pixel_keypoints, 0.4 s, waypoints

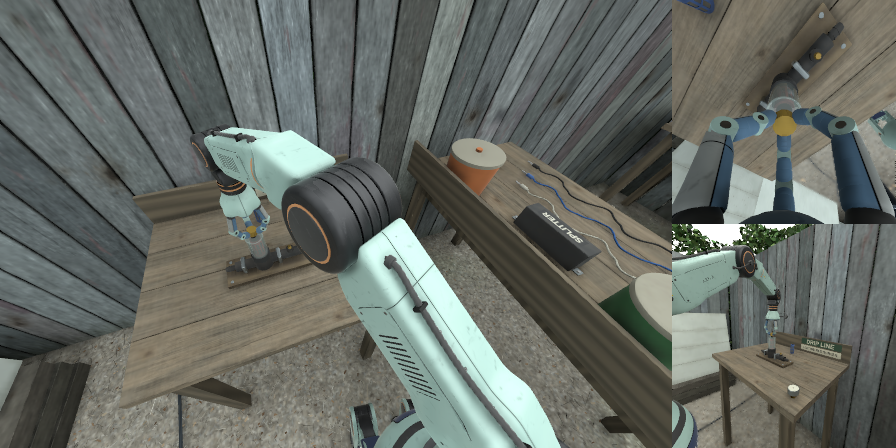R -235 15 665, 0 66 75, 52 64 -56, 21, tips 0 -18 146, 17 10 146, -15 9 146. Base. Camera 700, 0 -66 -76

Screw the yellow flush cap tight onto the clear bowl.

R403461508413504501417513513t500515493i481488489m519491490 B500500500
